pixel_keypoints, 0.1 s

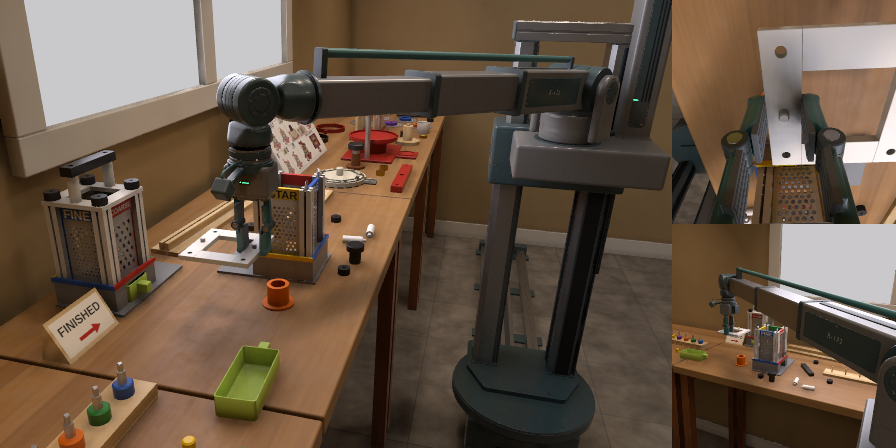R -131 31 886, -2 93 37, -97 -11 23, 25. Base. Camera 508, 2 -93 -37

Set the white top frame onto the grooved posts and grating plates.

R433349517446460517425457514
